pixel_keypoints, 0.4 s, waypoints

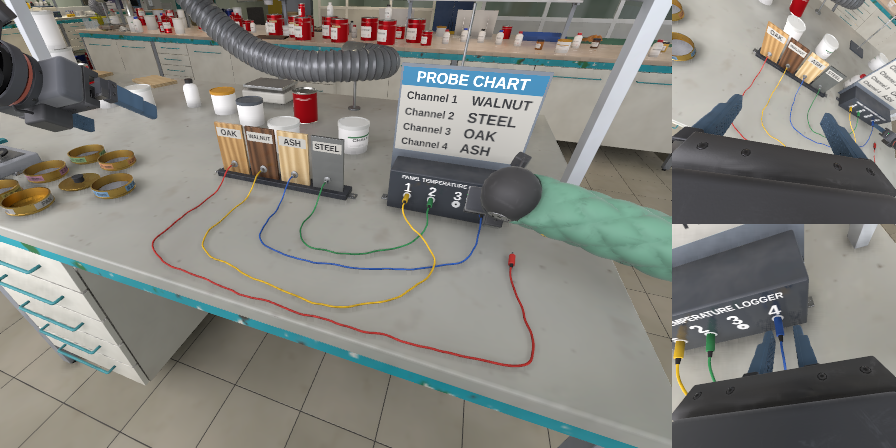R 342 -29 724, 28 10 96, 93 22 -29, 26. L -339 -165 497, 24 1 97, 97 -10 -23, 110. Camera 1376, 0 -80 -59

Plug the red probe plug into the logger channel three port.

R695516355666519380696530369 L189289498
